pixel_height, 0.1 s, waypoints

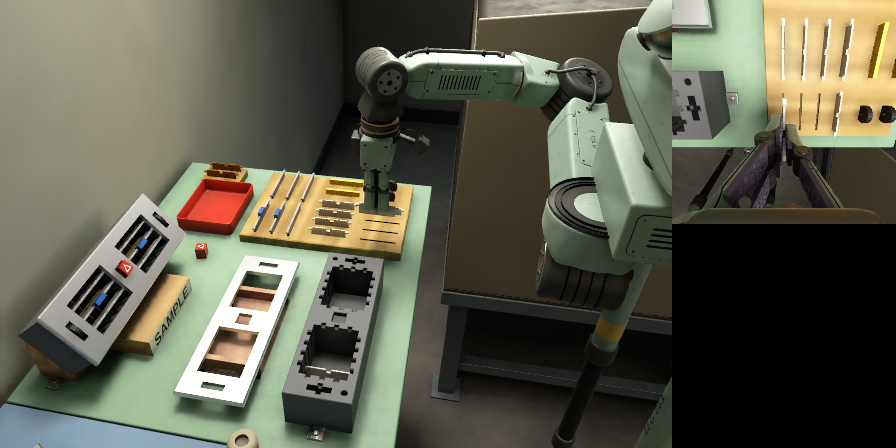R 66 612 874, 0 100 1, 21 0 98, 2. Base. Camera 706, -1 61 80, 100 2 0

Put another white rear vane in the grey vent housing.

R367224095499500500498 B500500500
